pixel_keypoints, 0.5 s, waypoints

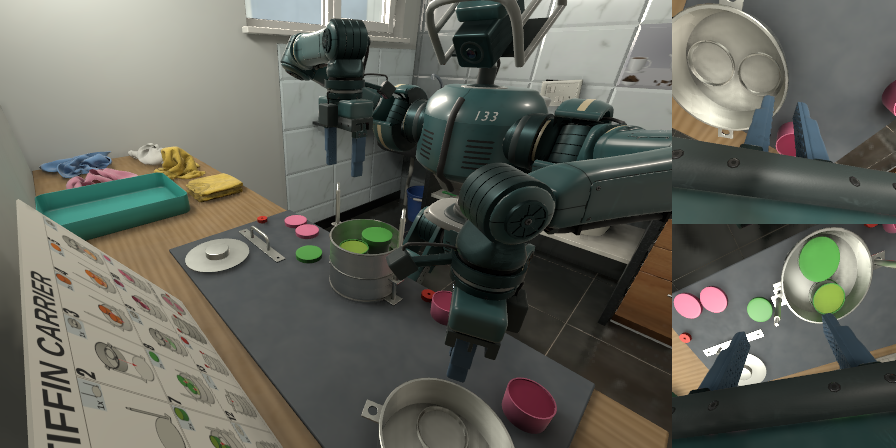R 15 -117 618, 0 88 47, 55 39 -74, 77. L 149 165 384, -1 88 47, 39 -43 81, 22. Base. Camera 433, 1 -88 -47

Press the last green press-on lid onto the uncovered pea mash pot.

R468363604463436593480459597 L643583501 B500500500
